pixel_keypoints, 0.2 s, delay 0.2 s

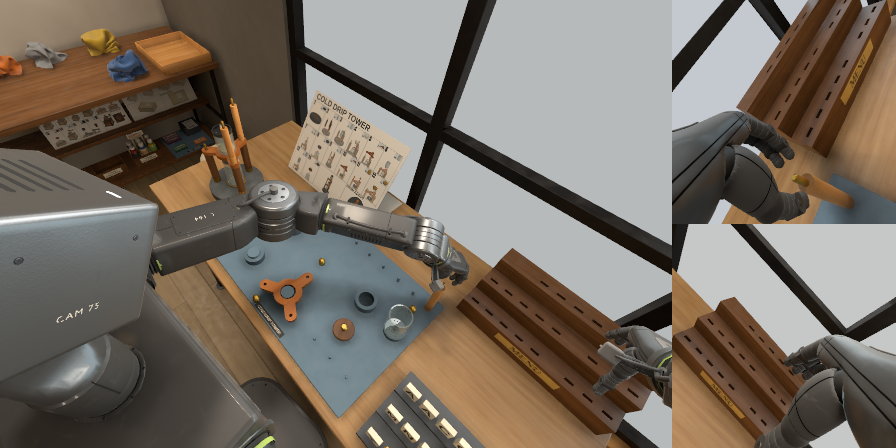R 412 208 470, -3 62 78, 66 -58 49, 81, tips 13 -10 103, 18 89 104, 3 90 105, -11 90 102, -24 88 86. L 259 136 736, -3 62 78, -98 14 -15, 33, tips 13 -17 104, 20 -62 106, 5 -62 105, -9 -34 56, -18 -33 50. Base. Camera 820, 3 -62 -78

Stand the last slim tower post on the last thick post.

R839663500 L617563560593601553609597551i500500500m500500500r500500500l501500499 B500500500
